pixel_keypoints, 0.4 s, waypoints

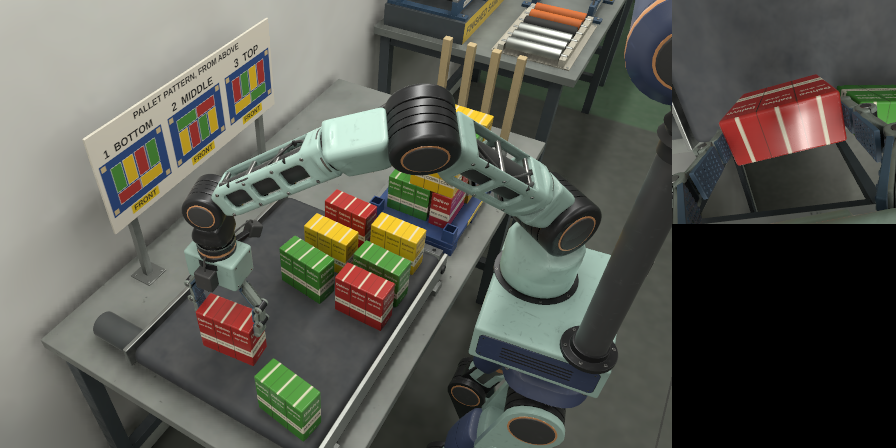R -195 170 1143, 0 72 69, 91 29 -30, 114. Base. Camera 1065, 0 -73 -69

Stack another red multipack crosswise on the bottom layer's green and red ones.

R418461545393525530453537554 B500500500
